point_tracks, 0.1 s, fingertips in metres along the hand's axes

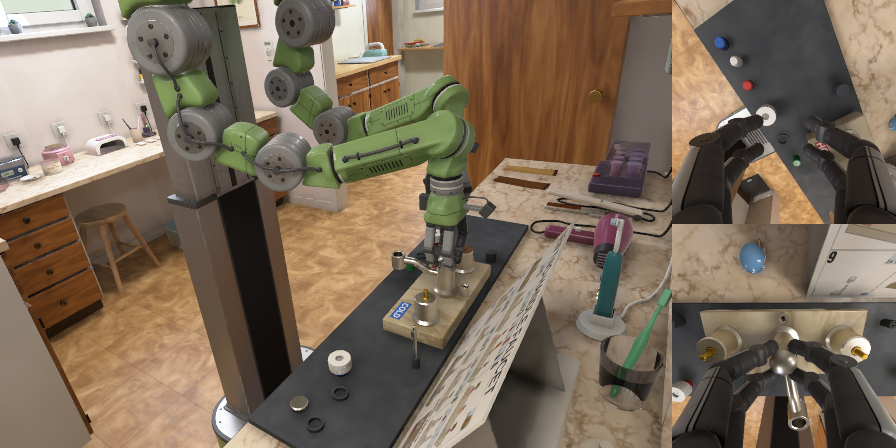R 222 70 893, 10 89 44, -55 42 -72, 10, tips 18 -13 147, 18 13 147, -18 13 147, -18 -13 147. L 273 -54 1091, 11 89 43, 42 36 -83, 46, tips 19 31 147, 18 -31 147, -18 -31 147, -18 31 147. Base. Camera 593, -10 -90 -43
0: (445.4, 203.5, 0.841)
1: (447.8, 254.5, 0.904)
2: (442.3, 261.5, 0.882)
3 thumb: (0.018, -0.013, 0.147)
4 index: (0.018, 0.013, 0.147)
5 middle: (-0.018, 0.013, 0.147)
6 ring: (-0.018, -0.013, 0.147)
10: (446.2, 154.0, 1.039)
11: (454.7, 205.2, 1.064)
12: (437.9, 196.8, 1.118)
13 thumb: (0.019, 0.031, 0.147)
14 index: (0.018, -0.031, 0.147)
15 middle: (-0.018, -0.031, 0.147)
16 ring: (-0.018, 0.031, 0.147)
base: (0.000, 0.000, 0.000)

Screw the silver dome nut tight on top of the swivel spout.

0: (445.2, 203.3, 0.841)
1: (449.2, 255.3, 0.900)
2: (440.9, 260.4, 0.885)
3 thumb: (0.018, -0.014, 0.146)
4 index: (0.018, 0.009, 0.147)
5 middle: (-0.018, 0.009, 0.147)
6 ring: (-0.018, -0.012, 0.147)
10: (446.2, 154.0, 1.039)
11: (454.8, 205.2, 1.063)
12: (437.8, 196.8, 1.118)
13 thumb: (0.019, 0.031, 0.146)
14 index: (0.018, -0.032, 0.146)
15 middle: (-0.018, -0.032, 0.146)
